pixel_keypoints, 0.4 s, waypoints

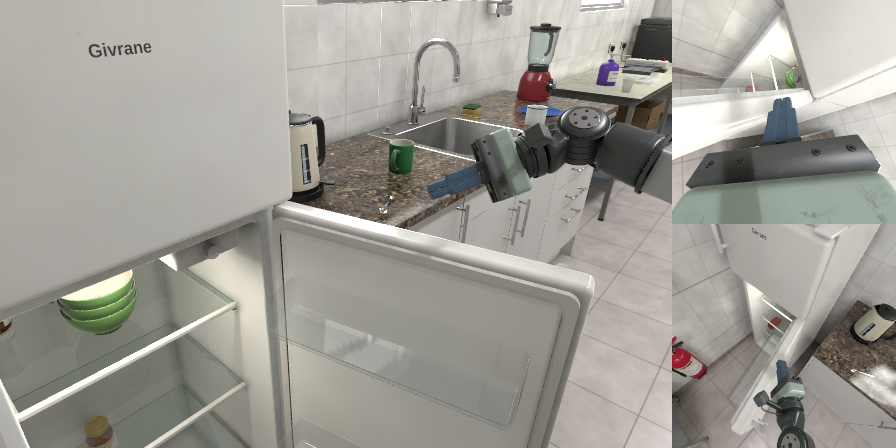R 149 -50 692, -93 35 8, -35 -94 5, 0. Camera 1316, 0 -90 -45

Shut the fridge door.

R694425555638506550628489551
